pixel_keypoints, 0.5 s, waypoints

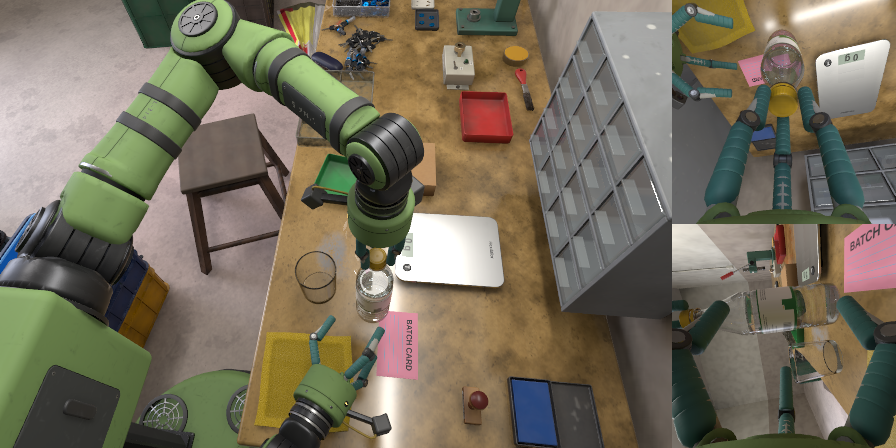R 45 184 698, 52 -64 57, 39 77 50, 102. L 62 46 630, 5 53 85, -14 -84 53, 31. Camera 1507, -5 -53 -85

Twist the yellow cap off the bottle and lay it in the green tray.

R513692566534572561558644559 L545492483540548473542566498
